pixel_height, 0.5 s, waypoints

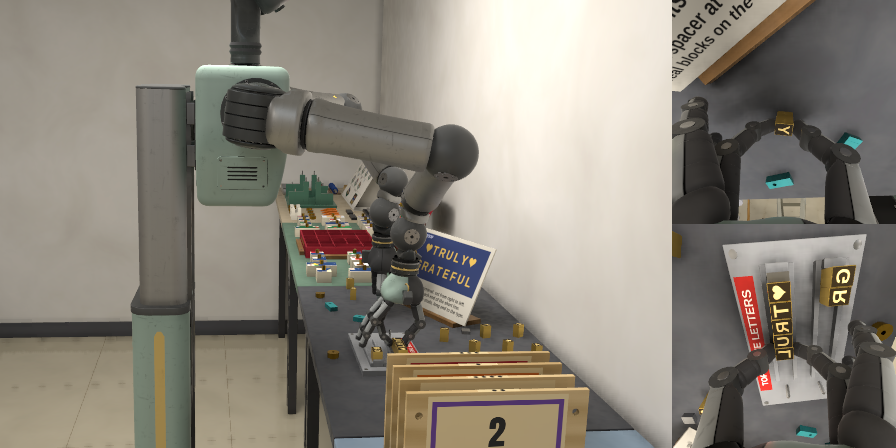R 146 570 1663, -7 100 -2, -99 -7 -11, 14, tips 0 -17 145, 23 78 145, 0 15 146, -23 79 145. L 130 581 1994, 0 100 5, -12 5 -99, 15, tips 0 17 144, 23 -88 140, 0 -15 146, -23 -82 143. Base. Camera 611, 0 19 98, 100 -2 0

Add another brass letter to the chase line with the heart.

R396338041500500501501t500499500i500500500m500501500r500500500 L381293048500499500486t500490496i500509504m500516493r500505502 B500500500
